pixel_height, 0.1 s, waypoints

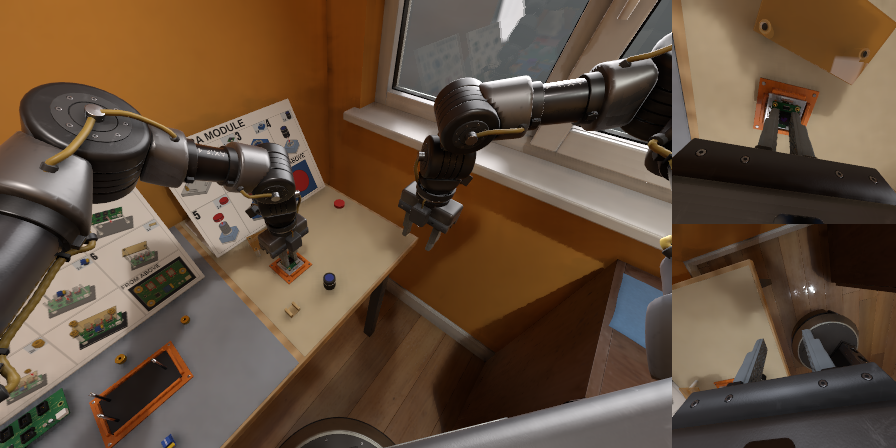R 186 457 392, 0 100 0, 71 0 -70, 50. L -121 561 408, 0 100 -1, 67 0 74, 15. Base. Camera 591, 0 73 69, 100 0 0

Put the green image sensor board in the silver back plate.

R417236135500501500500 L288258030501499500512 B500500500
